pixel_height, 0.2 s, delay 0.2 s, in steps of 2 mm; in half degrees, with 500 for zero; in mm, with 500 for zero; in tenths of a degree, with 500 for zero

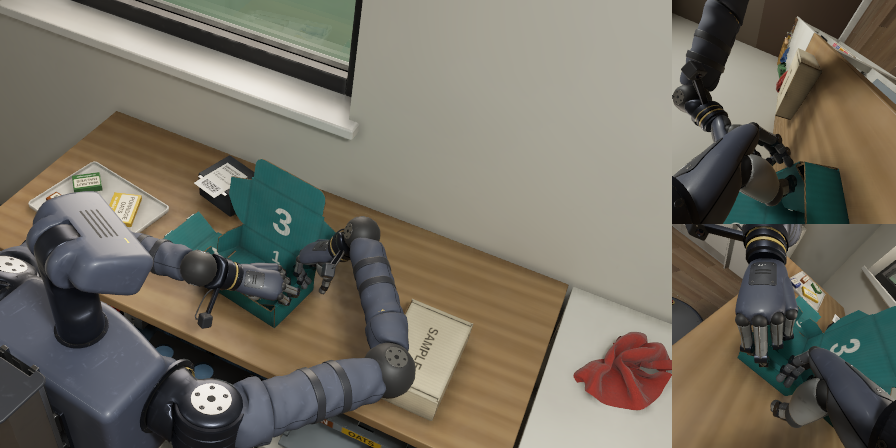R 57 1286 1114, 7 100 -3, -86 7 51, 25, tips 14 27 125, 23 67 125, 6 67 125, -10 40 66, -21 39 59. L -16 1299 1085, 35 82 46, -93 27 24, 16, tips 15 -28 124, 23 -50 119, 6 -67 125, -10 -40 66, -22 -39 60. Base. Camera 2160, 6 70 71, 100 -8 0

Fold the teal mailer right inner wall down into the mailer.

R314284436500500500501t500500500i500500500m500501500r500500500l500500500 L278302418499499504514t501501501i505474509m500500500r500500500l500500500 B500500500
